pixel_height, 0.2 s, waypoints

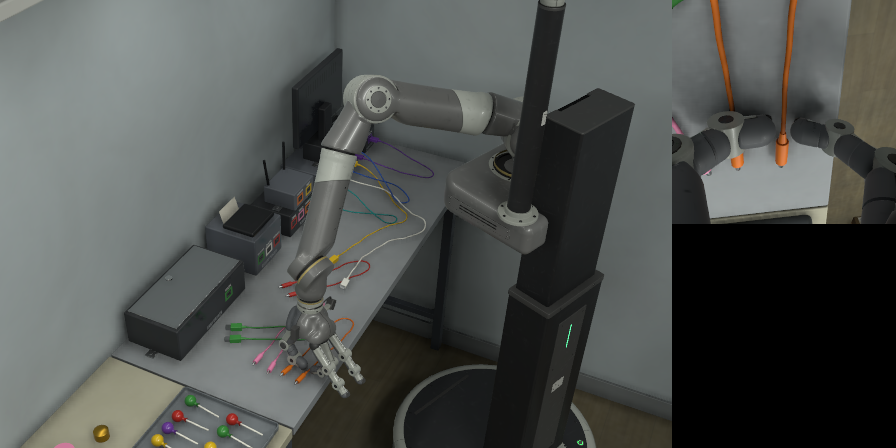R -48 1516 1468, -2 99 -15, 82 -7 -57, 11, tips 0 -19 158, 30 123 158, 0 15 160, -30 122 160. Base. Camera 1523, 1 60 80, 100 -1 0

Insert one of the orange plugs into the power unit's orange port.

R308369004500500500501t500500500i500500499m500501501r500503497 B500500500
